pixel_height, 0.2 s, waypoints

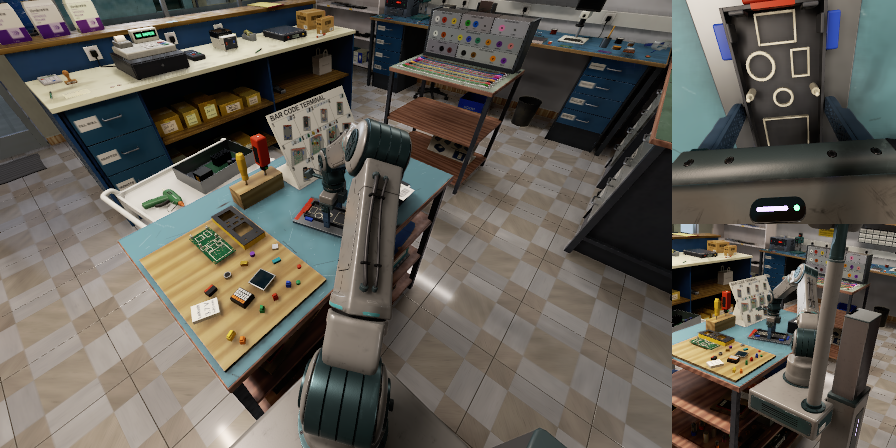R -9 677 725, 0 100 0, 41 0 91, 90. Base. Camera 703, 0 70 71, 100 0 0

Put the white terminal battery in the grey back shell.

R332212035 B500500500
